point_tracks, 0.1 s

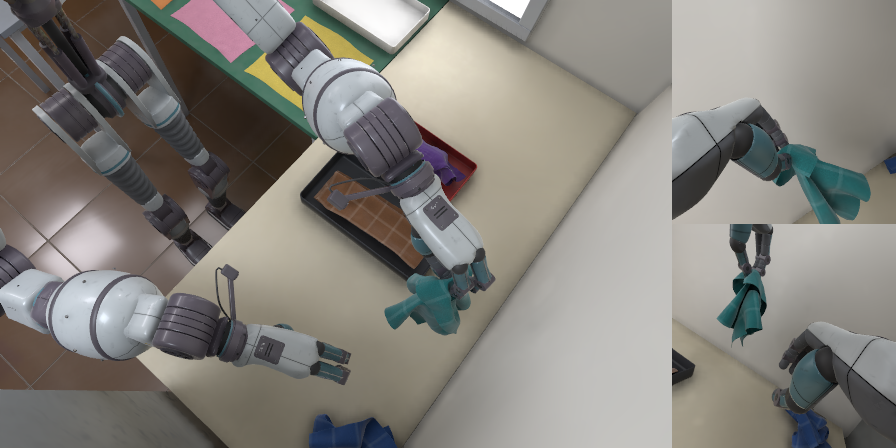R -17 231 822, 48 32 81, 80 21 -56, 38, tips 22 30 153, 30 88 154, 5 89 154. L 181 88 717, 29 62 73, -60 -47 64, 1, tips 22 -49 151, 29 -70 153, 6 -70 153. Base. Camera 1047, 0 -34 -94
0: (286.6, 346.4, 0.725)
1: (312.4, 347.8, 0.838)
2: (338.4, 359.8, 0.806)
3: (0.022, 0.030, 0.153)
4: (0.030, 0.088, 0.154)
5: (0.005, 0.089, 0.154)
10: (443.3, 232.8, 0.629)
11: (447.2, 276.3, 0.723)
12: (457.4, 283.6, 0.710)
13: (0.022, -0.049, 0.151)
14: (0.029, -0.070, 0.153)
15: (0.006, -0.070, 0.153)
base: (0.000, 0.000, 0.000)

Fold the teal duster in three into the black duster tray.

0: (283.7, 346.0, 0.735)
1: (316.7, 345.0, 0.845)
2: (339.7, 359.0, 0.809)
3: (0.022, 0.029, 0.154)
4: (0.030, 0.086, 0.154)
5: (0.005, 0.086, 0.154)
10: (440.5, 233.1, 0.628)
11: (445.5, 276.2, 0.722)
12: (455.6, 283.2, 0.709)
13: (0.023, -0.060, 0.147)
14: (0.029, -0.061, 0.150)
15: (0.006, -0.068, 0.152)
